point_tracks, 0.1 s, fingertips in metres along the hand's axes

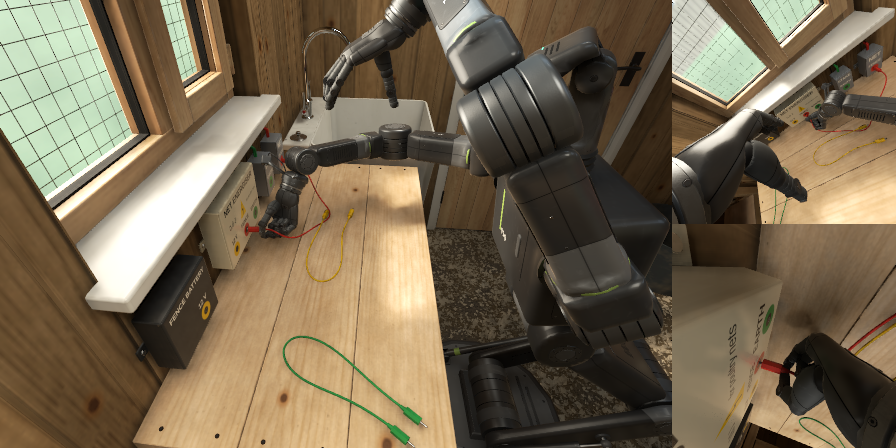R -194 30 887, -50 71 -50, 6 61 79, 0, tips 17 41 105, 19 49 108, 7 45 64, -10 41 57, -22 40 52. L 50 -232 649, 1 79 62, 99 6 -9, 96, tips 15 12 123, 21 -106 124, 4 -106 125, -13 -107 122, -28 -104 102. Base. Camera 641, -1 -79 -62
0: (286.2, 203.1, 0.947)
1: (258.5, 232.4, 0.879)
2: (260.3, 236.9, 0.895)
3 thumb: (0.017, 0.041, 0.105)
4 index: (0.019, 0.049, 0.108)
5 middle: (0.007, 0.045, 0.064)
6 ring: (-0.010, 0.041, 0.057)
7 little: (-0.022, 0.040, 0.052)
10: (364.1, 27.0, 0.575)
11: (392.5, 100.4, 0.644)
12: (330.8, 98.8, 0.654)
13 thumb: (0.015, 0.012, 0.123)
14 index: (0.021, -0.106, 0.124)
15 middle: (0.004, -0.106, 0.125)
16 ring: (-0.013, -0.107, 0.122)
17 little: (-0.028, -0.104, 0.102)
base: (0.000, 0.000, 0.000)

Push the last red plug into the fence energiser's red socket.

0: (284.2, 201.8, 0.946)
1: (256.2, 231.0, 0.878)
2: (258.1, 235.5, 0.894)
3 thumb: (0.023, 0.065, 0.087)
4 index: (0.025, 0.026, 0.085)
5 middle: (0.006, 0.046, 0.063)
6 ring: (-0.010, 0.042, 0.056)
7 little: (-0.021, 0.041, 0.052)
10: (363.9, 27.1, 0.575)
11: (392.4, 100.4, 0.644)
12: (330.6, 98.9, 0.654)
